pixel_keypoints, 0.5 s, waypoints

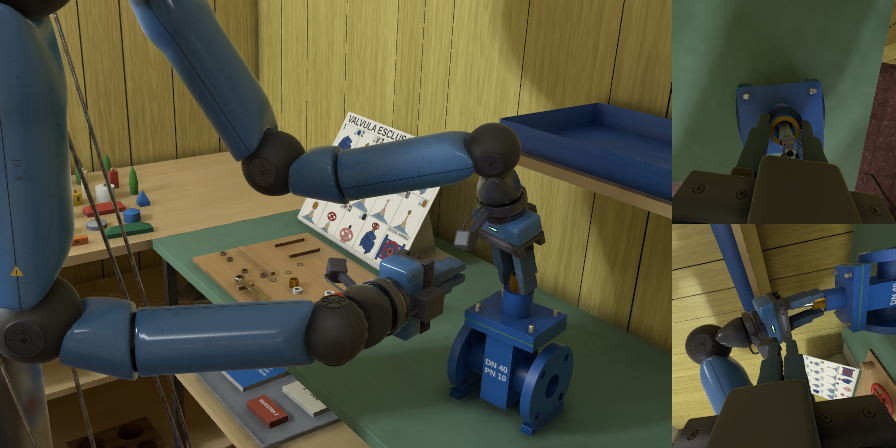R 152 63 1014, 69 -25 68, -2 93 36, 7. L 273 82 1160, 27 81 51, 52 32 -79, 32. Base. Camera 1497, 2 -93 -37

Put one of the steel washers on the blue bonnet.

R556614500615553499612586501 L666470496694581492664557500 B500500500
